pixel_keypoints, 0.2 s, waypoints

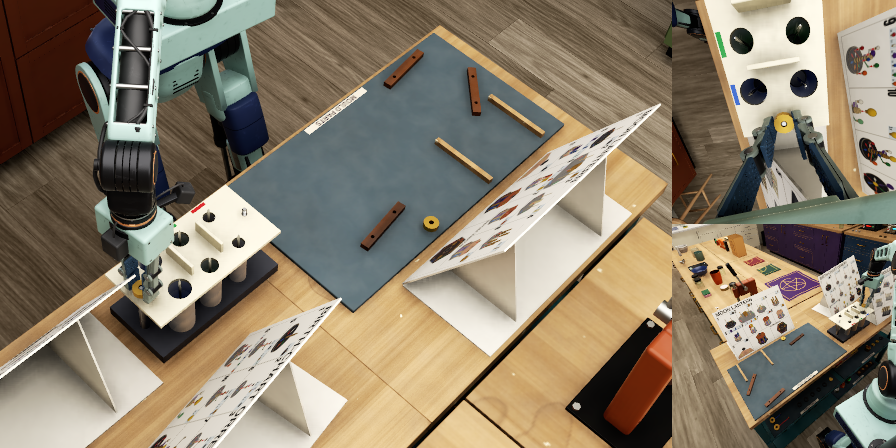R -292 89 1631, -9 58 81, 79 53 -30, 25. Base. Camera 1539, 9 -58 -81

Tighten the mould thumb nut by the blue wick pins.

R301518500295575500316597501 B500500500
